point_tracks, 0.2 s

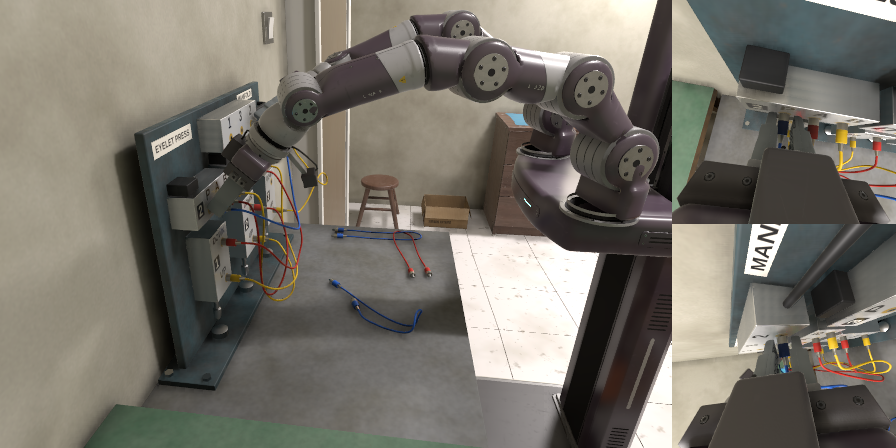R -152 -217 954, -72 60 -35, 8 57 81, 20. L -192 -34 758, -63 66 40, 14 -41 90, 20. Base. Camera 592, 0 -91 -42
0: (305.3, 91.2, 0.996)
1: (260.7, 112.2, 0.938)
2: (264.7, 126.5, 0.970)
10: (260.6, 150.1, 0.710)
11: (224.2, 198.2, 0.776)
12: (215.5, 207.0, 0.741)
base: (0.000, 0.000, 0.000)

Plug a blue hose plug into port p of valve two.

0: (305.0, 90.9, 0.995)
1: (259.8, 110.6, 0.934)
2: (264.7, 127.8, 0.973)
10: (260.2, 150.2, 0.711)
11: (224.8, 197.6, 0.780)
12: (214.5, 208.2, 0.737)
